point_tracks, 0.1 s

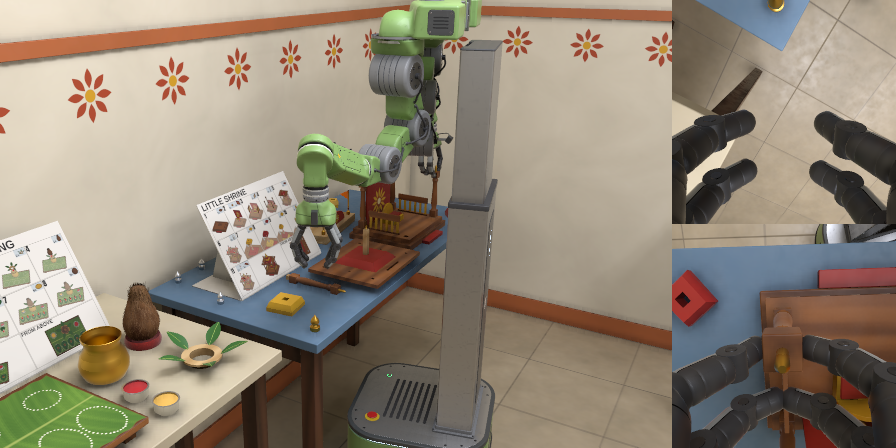R 343 -185 2525, 9 95 28, -52 29 -80, 18, tips 18 -18 147, 18 17 146, -18 5 142, -18 -7 143. L -46 83 1639, 0 94 34, 100 2 -5, 37, tips 19 27 147, 18 -26 147, -18 -26 147, -18 26 147. Base. Camera 895, 0 -94 -34
0: (428.2, 138.8, 2.491)
1: (432.2, 170.4, 2.540)
2: (427.8, 172.9, 2.509)
3: (0.018, -0.018, 0.147)
4: (0.018, 0.017, 0.146)
5: (-0.018, 0.005, 0.142)
6: (-0.018, -0.007, 0.143)
10: (314.9, 210.0, 1.598)
11: (327.6, 258.7, 1.638)
12: (303.3, 258.2, 1.641)
13: (0.019, 0.027, 0.147)
14: (0.018, -0.026, 0.147)
15: (-0.018, -0.026, 0.147)
16: (-0.018, 0.026, 0.147)
base: (0.000, 0.000, 0.000)

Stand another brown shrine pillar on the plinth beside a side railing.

0: (428.1, 139.7, 2.491)
1: (432.1, 171.3, 2.541)
2: (427.7, 173.7, 2.510)
3: (0.018, -0.018, 0.146)
5: (-0.018, 0.006, 0.142)
6: (-0.018, -0.008, 0.143)
10: (315.0, 209.9, 1.599)
11: (327.6, 258.6, 1.638)
12: (303.3, 258.1, 1.641)
13: (0.019, 0.026, 0.147)
14: (0.018, -0.027, 0.147)
16: (-0.018, 0.025, 0.147)
